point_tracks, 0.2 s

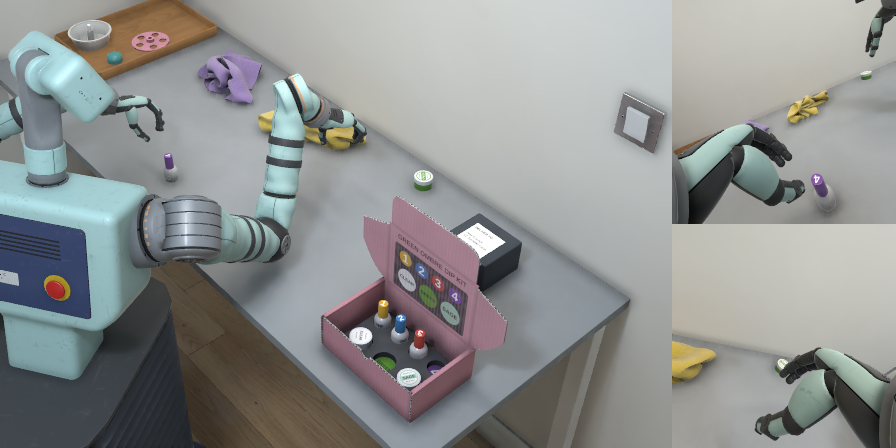R 8 -182 1940, -1 51 86, 99 -11 8, 55, tips 13 6 105, 18 73 106, 4 73 105. L -407 -204 2013, 38 78 50, -58 62 -53, 28, tips 13 -20 104, 18 -59 105, 4 -61 105. Base. Camera 2070, 0 -75 -67
0: (339.7, 103.2, 1.837)
1: (321.4, 139.8, 1.937)
2: (356.1, 136.1, 1.943)
3: (0.013, 0.006, 0.105)
4: (0.018, 0.073, 0.106)
5: (0.004, 0.073, 0.105)
10: (124.6, 85.0, 1.952)
11: (144.1, 137.2, 2.000)
12: (158.8, 124.9, 2.025)
13: (0.013, -0.020, 0.104)
14: (0.018, -0.059, 0.105)
15: (0.004, -0.061, 0.105)
base: (0.000, 0.000, 0.000)

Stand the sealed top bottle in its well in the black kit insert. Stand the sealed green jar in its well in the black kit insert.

0: (363.2, 109.1, 1.850)
1: (345.0, 144.2, 1.952)
2: (379.8, 142.9, 1.953)
3: (0.013, 0.005, 0.105)
10: (129.2, 85.0, 1.959)
11: (144.5, 139.1, 2.001)
12: (163.3, 126.8, 2.026)
13: (0.012, -0.016, 0.104)
14: (0.018, -0.062, 0.105)
15: (0.004, -0.062, 0.105)
